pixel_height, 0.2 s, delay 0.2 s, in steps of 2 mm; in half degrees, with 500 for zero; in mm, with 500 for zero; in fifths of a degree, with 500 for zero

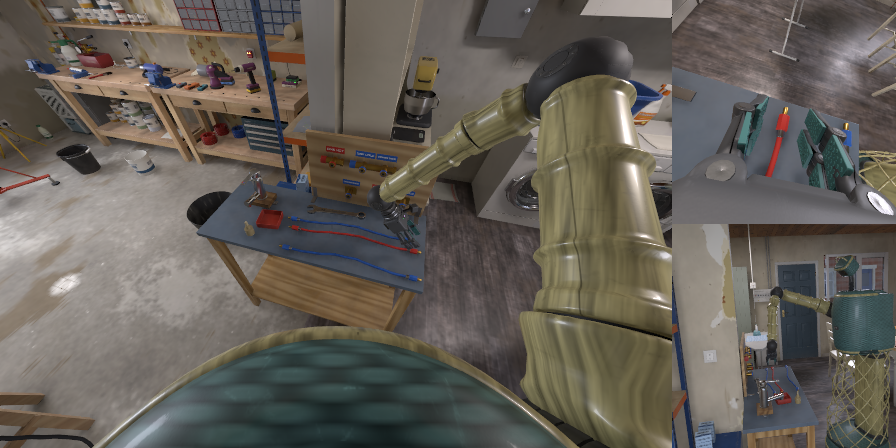R 294 684 529, 63 75 -17, -26 1 -97, 51. Head 0 49. Camera 1623, 0 75 66, 100 0 0

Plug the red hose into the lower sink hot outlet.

R413245453500498500483 E501500
